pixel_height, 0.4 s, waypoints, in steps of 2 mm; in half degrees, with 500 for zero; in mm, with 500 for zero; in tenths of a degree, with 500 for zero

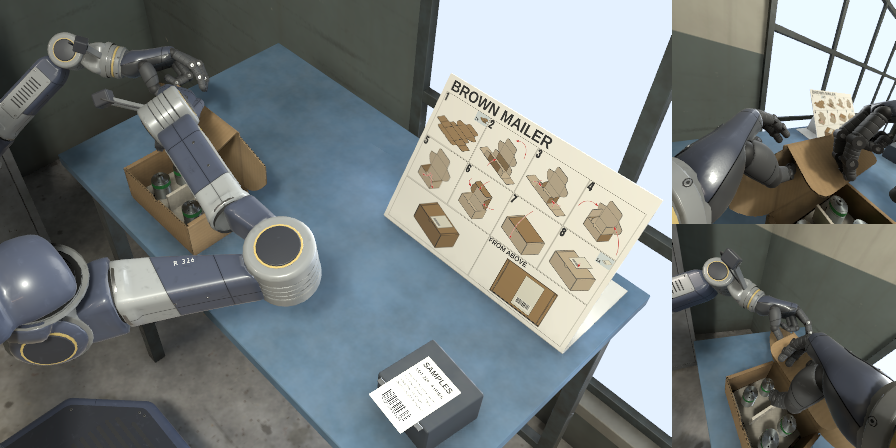R -304 863 991, -28 93 23, 11 -21 97, 46, tips 15 16 124, 24 77 125, 6 77 125, -10 40 66, -22 39 60. L -278 874 1106, 66 53 -54, -75 40 -52, 41, tips 12 -22 124, 24 -77 125, 6 -77 126, -10 -40 66, -21 -39 60. Base. Camera 1864, 0 75 67, 100 0 0

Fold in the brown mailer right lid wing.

R162109523496498509500t500500500i500499500m500500500r500500501l500500500 L188094495500500500503t503504501r500500500l500500500 B500500500
